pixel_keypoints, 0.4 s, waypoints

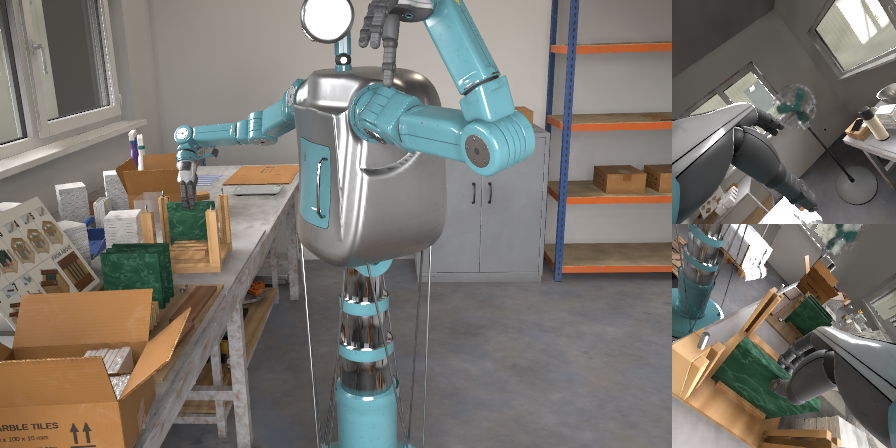R -459 -62 2071, 4 96 28, -1 28 -96, 9, tips 15 36 123, 23 60 125, 6 60 124. L 61 -233 932, -22 95 -20, 30 26 92, 96, tips 15 12 123, 21 -106 124, 4 -106 125. Base. Camera 666, -3 -96 -27

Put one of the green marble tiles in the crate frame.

R351414498356467501354471496t500498500i500502500m500502500 L560147500t500500500 B500500500
